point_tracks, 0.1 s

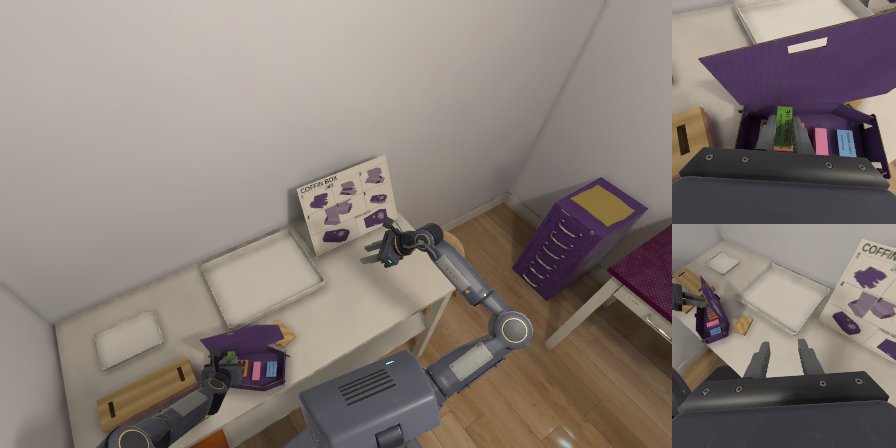R 97 96 1230, -71 26 66, 31 -72 62, 40. L -337 434 1242, -4 -8 100, 100 -1 4, 21. Base. Camera 1319, 3 -65 -76
0: (396.9, 244.7, 1.151)
1: (363.5, 260.8, 1.211)
2: (368.4, 246.2, 1.249)
10: (219.5, 377.2, 1.123)
11: (235.5, 359.3, 1.243)
12: (222.5, 359.6, 1.241)
base: (0.000, 0.000, 0.000)

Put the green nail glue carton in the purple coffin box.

0: (396.9, 244.8, 1.151)
1: (363.4, 260.9, 1.211)
2: (368.4, 246.3, 1.248)
10: (219.3, 377.3, 1.122)
11: (234.5, 359.3, 1.243)
12: (223.0, 359.6, 1.241)
